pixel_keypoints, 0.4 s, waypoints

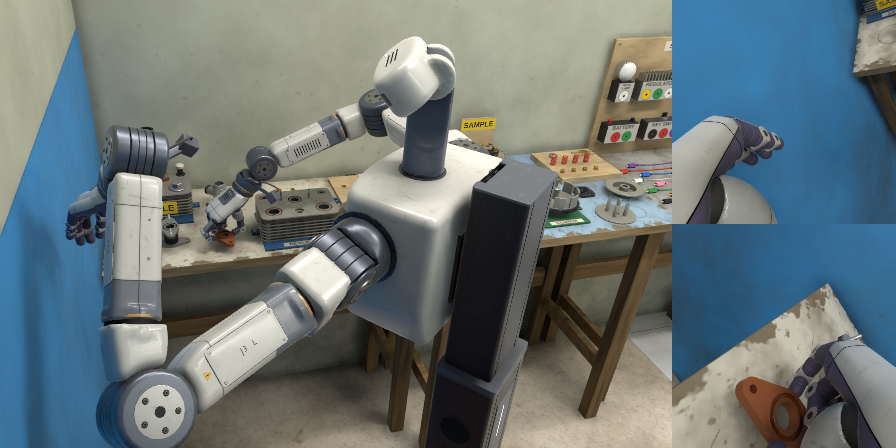R -286 37 1580, -12 76 63, -84 26 -47, 24, tips 16 20 106, 16 74 107, 7 44 63, -10 41 57, -22 41 52. L -339 35 964, -3 85 52, 79 34 -51, 96, tips 15 12 123, 21 -106 124, 4 -106 125, -13 -107 122, -28 -104 102. Base. Camera 879, 3 -86 -52

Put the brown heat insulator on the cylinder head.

R388462498393515496383519501t501508498i501493498m500501500r499501499l500500500 B500500500
